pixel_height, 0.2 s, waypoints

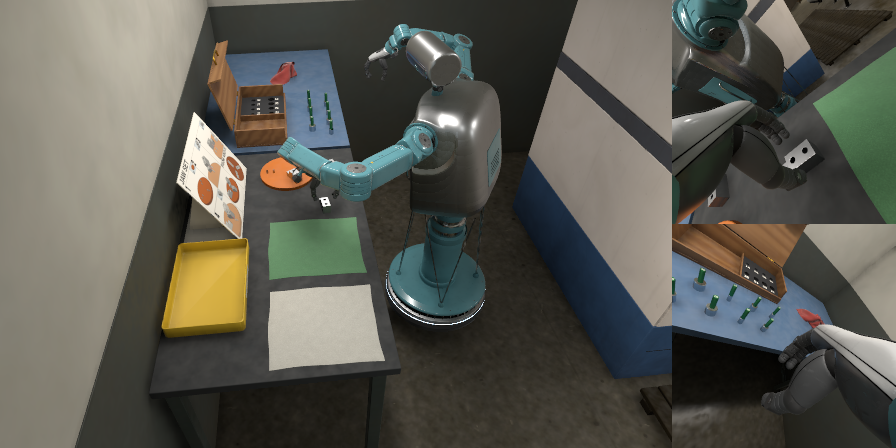R 168 920 1990, -1 100 0, -89 -1 46, 52, tips 15 13 124, 21 80 125, 4 80 125. L -49 1032 1283, 0 100 0, -97 0 -25, 52, tips 15 -13 125, 21 -80 125, 4 -80 125. Base. Camera 1089, -1 67 74, 100 1 0

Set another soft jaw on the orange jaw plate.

R375076169500500500501t499500500i500500500m500500500 L324196053500501500498t500497500i500502500m500502500 B500500500
